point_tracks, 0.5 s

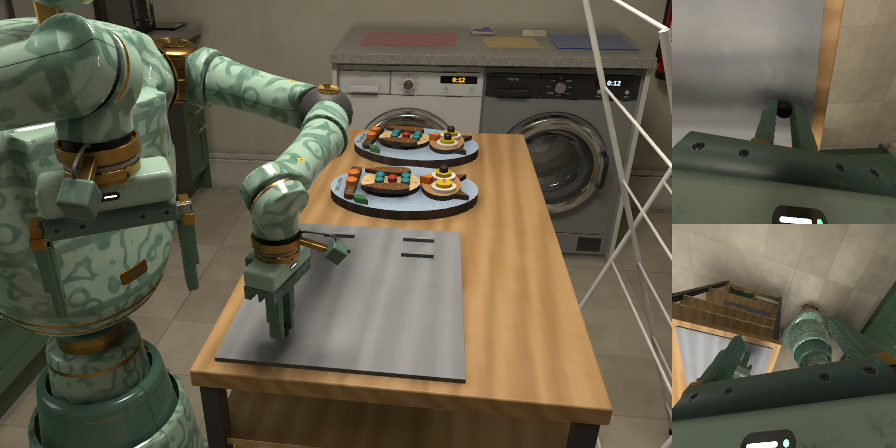R -200 62 607, 2 89 45, -94 18 -30, 110. L -80 149 929, 1 90 44, -41 41 -81, 19. Base. Camera 594, -2 -89 -45
0: (103.1, 171.4, 0.553)
1: (194.4, 273.7, 0.627)
2: (54.2, 301.9, 0.587)
10: (276.6, 252.9, 0.876)
11: (274.3, 331.5, 0.913)
12: (287.1, 317.2, 0.945)
base: (0.000, 0.000, 0.000)

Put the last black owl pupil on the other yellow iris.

0: (102.7, 171.1, 0.553)
1: (194.1, 273.4, 0.627)
2: (53.9, 301.6, 0.587)
10: (314.3, 191.3, 0.922)
11: (313.7, 265.5, 0.968)
12: (319.4, 259.5, 0.984)
